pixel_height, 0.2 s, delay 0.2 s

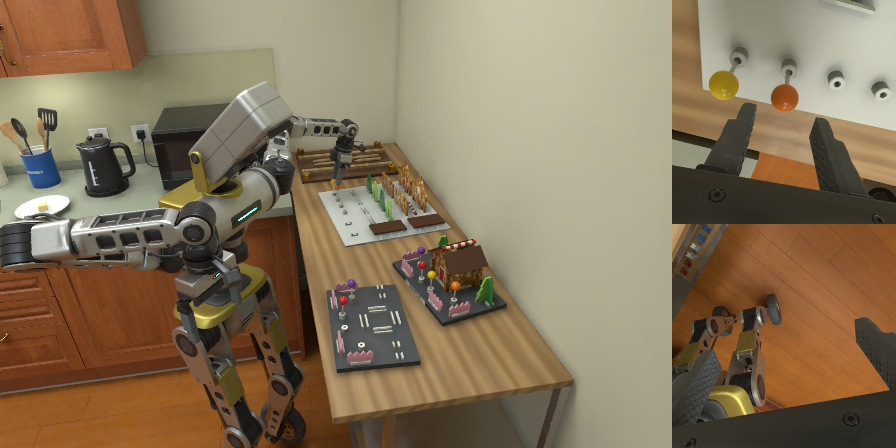R -251 612 699, 0 100 0, -49 0 -87, 110. L -23 807 1716, -24 97 -6, 26 0 -97, 45. Base. Camera 914, -2 51 86, 100 3 0

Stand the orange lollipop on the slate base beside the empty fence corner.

R215315302 L336185076 B500500500
